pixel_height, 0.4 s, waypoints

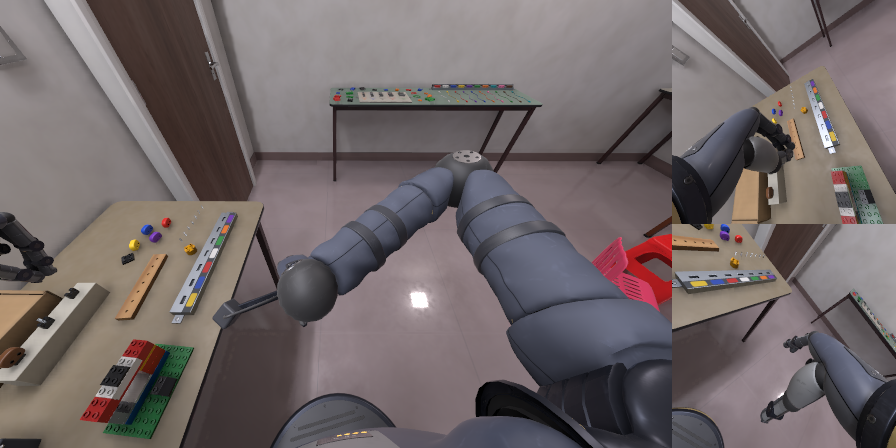R -85 447 224, 0 100 0, -36 0 93, 96, tips 15 -12 123, 24 106 124, 6 107 125, -10 40 66, -21 39 59. L -429 278 174, 0 100 0, 23 0 -97, 0, tips 15 -41 124, 23 -50 125, 6 -49 125, -10 -41 60, -22 -40 55. Base. Head -13 46. Camera 599, 0 72 70, 100 0 0

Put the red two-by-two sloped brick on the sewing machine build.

R295294152500500500500t500501500i500500500m500500500r500500500l500500500 L034271321500500500500t500498499i500501500m500501499r500500499l501500499 B385500500
